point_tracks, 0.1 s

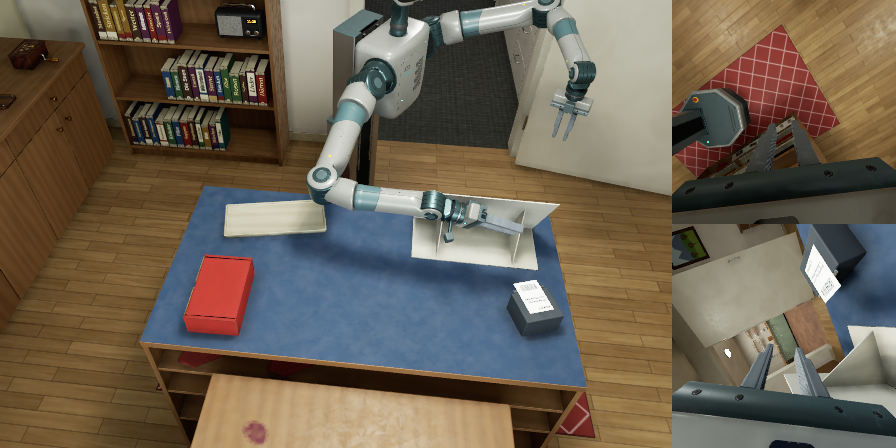R 529 17 1637, 96 28 8, -13 17 98, 40. L 831 -330 2057, 0 70 72, 85 38 -37, 28. Base. Camera 1429, 1 -70 -72
0: (476.0, 217.4, 1.627)
1: (518.7, 227.0, 1.608)
2: (509.6, 230.2, 1.666)
10: (569.1, 106.6, 1.972)
11: (565.6, 136.1, 2.049)
12: (552.7, 131.9, 2.066)
base: (0.000, 0.000, 0.000)

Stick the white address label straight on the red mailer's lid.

0: (472.0, 238.9, 1.662)
1: (513.8, 248.7, 1.643)
2: (505.1, 251.1, 1.701)
10: (569.0, 106.6, 1.971)
11: (565.6, 136.2, 2.049)
12: (552.7, 131.9, 2.066)
